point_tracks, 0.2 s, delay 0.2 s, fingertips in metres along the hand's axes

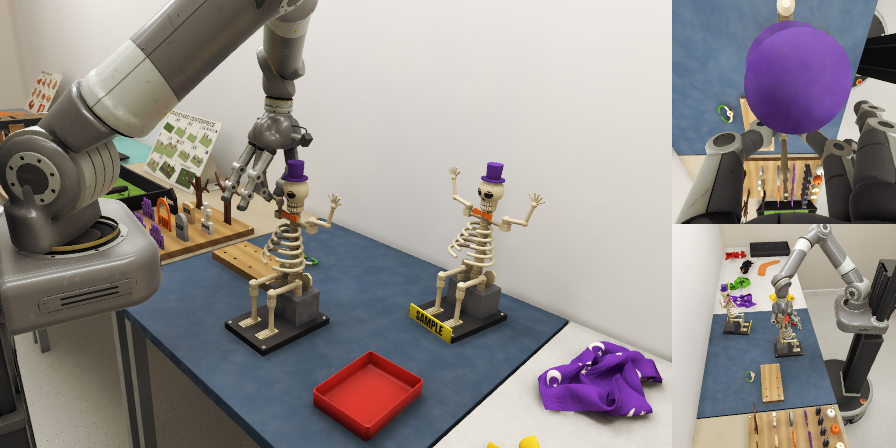R -139 -72 1105, -11 92 37, -73 18 -66, 4, tips 0 -15 175, 30 99 175, 0 12 177, -30 99 175. Base. Camera 636, 5 -93 -37
0: (275.6, 137.2, 1.060)
1: (276.6, 189.8, 1.113)
2: (268.0, 191.3, 1.097)
3 thumb: (0.000, -0.015, 0.175)
4 index: (0.030, 0.099, 0.175)
5 middle: (0.000, 0.012, 0.177)
6 ring: (-0.030, 0.099, 0.175)
base: (0.000, 0.000, 0.000)

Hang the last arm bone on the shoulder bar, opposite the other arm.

0: (275.5, 141.9, 1.064)
1: (275.8, 194.3, 1.115)
2: (268.5, 195.6, 1.102)
3 thumb: (0.000, -0.003, 0.170)
5 middle: (0.000, -0.006, 0.169)
